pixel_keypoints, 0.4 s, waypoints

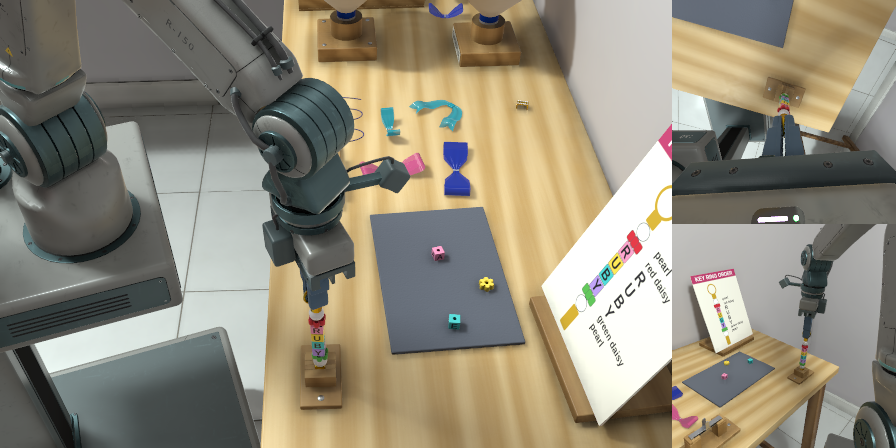R -22 75 830, 3 71 71, 40 64 -65, 3. Camera 798, -2 -71 -70

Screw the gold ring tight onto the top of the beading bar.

R473483501483593498475611502
